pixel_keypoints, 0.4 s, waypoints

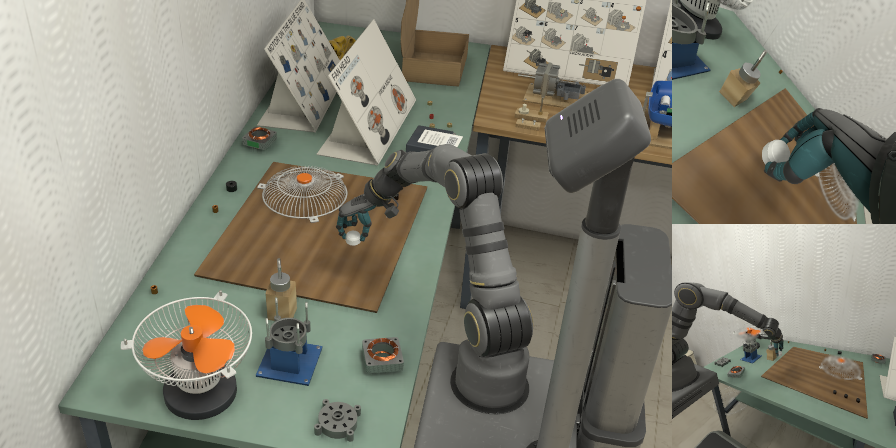R 39 28 1916, 1 81 59, -98 -11 17, 17, tips 12 19 104, 12 58 105, 5 38 53. Base. Camera 1297, -1 -81 -59

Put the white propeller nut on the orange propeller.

R462464441469531445459532441t502519495i503482495m500500501 B500500500
